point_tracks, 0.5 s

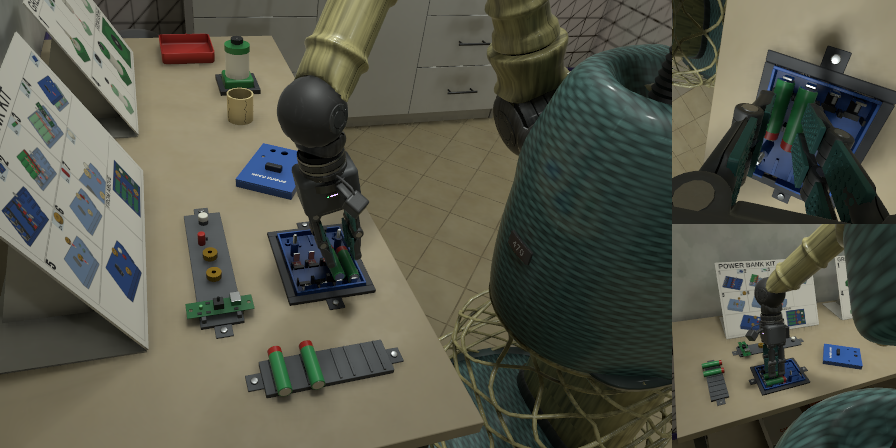R 4 31 849, 14 73 67, -95 30 -12, 27. Camera 609, 9 -78 -62
0: (325.5, 181.1, 0.769)
1: (352.8, 238.7, 0.852)
2: (322.9, 248.3, 0.846)

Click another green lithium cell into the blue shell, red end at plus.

0: (330.1, 189.7, 0.780)
1: (356.8, 245.6, 0.864)
2: (327.3, 255.1, 0.858)
